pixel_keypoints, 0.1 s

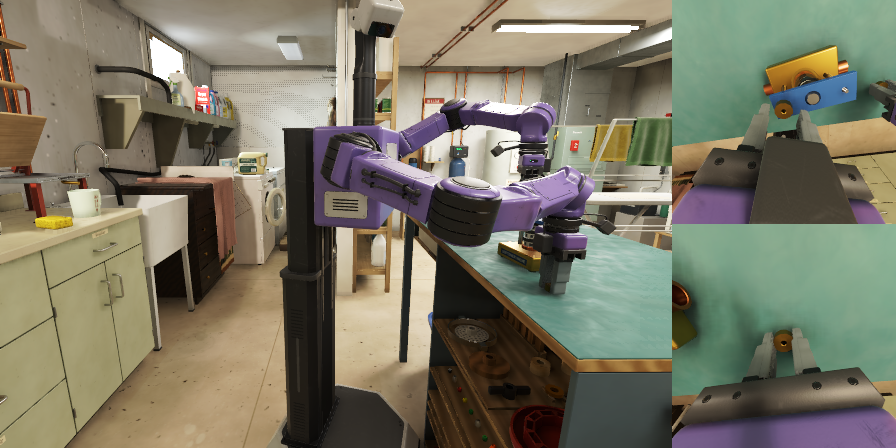R 469 132 741, 0 98 22, 8 22 -97, 25. L 522 -66 941, -1 98 22, -36 20 -91, 41. Base. Camera 307, 0 -98 -22

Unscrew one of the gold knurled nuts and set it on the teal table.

R721510501710587485717593518 L692408503688475504686471503 B500500500
